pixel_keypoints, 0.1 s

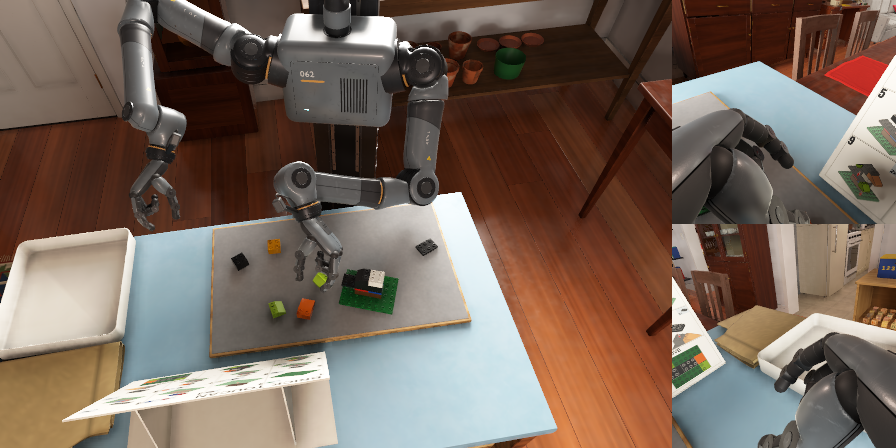R -403 -11 1108, 37 90 24, -85 43 -30, 27, tips 17 16 123, 26 76 124, 6 44 75, -13 40 67. L -50 122 1043, -30 92 26, -93 -34 15, 26, tips 17 -17 124, 26 -76 125, 6 -44 75, -13 -41 66. Base. Camera 1029, -3 -60 -80

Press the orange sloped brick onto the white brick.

R302420500337484501316499499t500500500i500500500m500500499r500500500 L478516523460589517477596521t500500500i500500500m500500500r500500500 B500500500
